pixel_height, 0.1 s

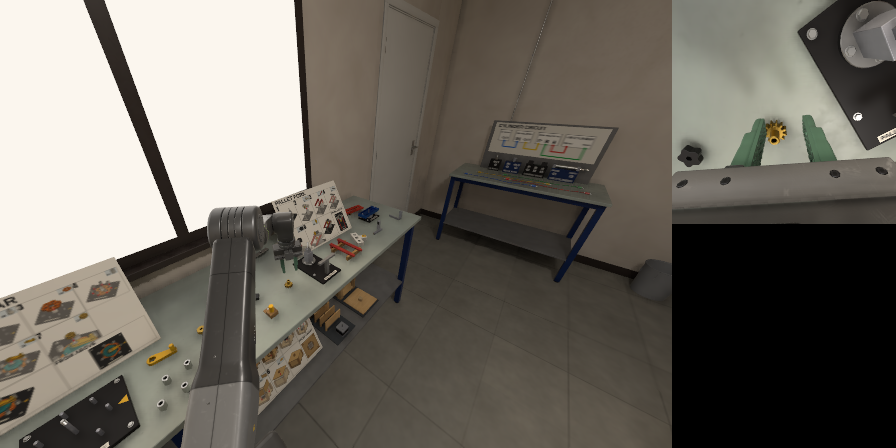R -196 650 767, 0 100 0, 94 0 33, 40. Base. Camera 712, 0 49 87, 100 0 0

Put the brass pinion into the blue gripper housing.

R288271057
